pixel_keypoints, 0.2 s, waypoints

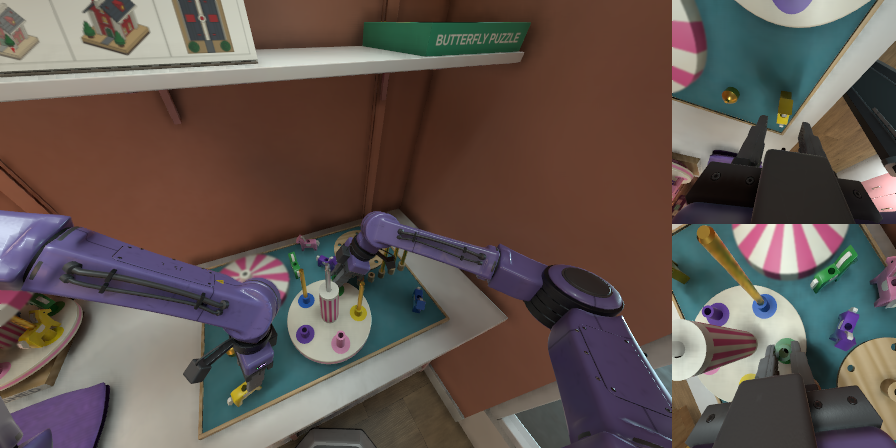R 3 153 634, -47 68 56, -8 -67 74, 21. L -179 302 462, -22 82 52, 60 54 -60, 46. Base. Camera 1427, 0 -74 -67

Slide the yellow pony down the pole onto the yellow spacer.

R522542502501586507499573496 L414669506420739505408696504 B500500500
